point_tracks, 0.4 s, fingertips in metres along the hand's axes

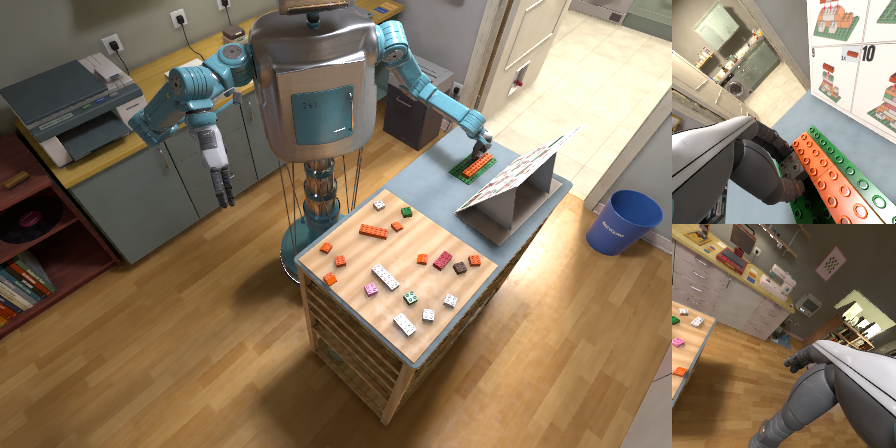R -253 -93 899, 1 60 80, 26 77 -58, 96, tips 15 -12 123, 21 106 124, 4 106 125. L 565 -283 1555, 1 61 79, -74 54 -41, 31, tips 15 -21 125, 24 -67 126, 7 -67 126. Base. Camera 1099, -1 -61 -80
0: (211.3, 142.3, 0.803)
1: (222.6, 165.2, 0.933)
2: (227.5, 200.9, 0.865)
3 thumb: (0.015, -0.012, 0.123)
4 index: (0.021, 0.106, 0.124)
5 middle: (0.004, 0.106, 0.125)
10: (486.2, 127.8, 1.460)
11: (473.3, 154.9, 1.545)
12: (480.8, 149.0, 1.565)
13 thumb: (0.015, -0.021, 0.125)
14 index: (0.024, -0.067, 0.126)
15 middle: (0.007, -0.067, 0.126)
base: (0.000, 0.000, 0.000)

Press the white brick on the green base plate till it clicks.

0: (211.3, 142.4, 0.803)
1: (222.5, 165.3, 0.933)
2: (227.5, 201.0, 0.865)
10: (490.3, 120.8, 1.442)
11: (475.4, 150.0, 1.522)
12: (486.3, 141.5, 1.552)
13 thumb: (0.015, -0.012, 0.125)
14 index: (0.024, -0.080, 0.126)
15 middle: (0.007, -0.080, 0.126)
